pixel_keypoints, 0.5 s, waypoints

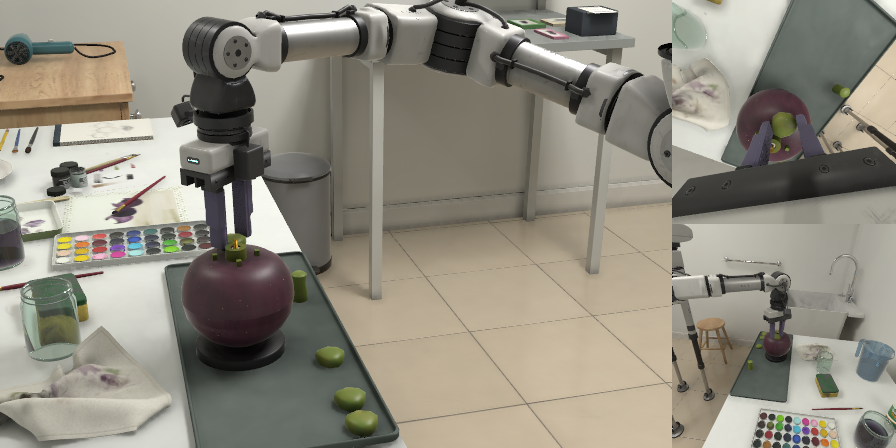R -128 10 1126, 2 93 37, 56 -31 77, 34. Camera 568, -1 -93 -37

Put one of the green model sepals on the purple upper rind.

R389369500376525495413497505
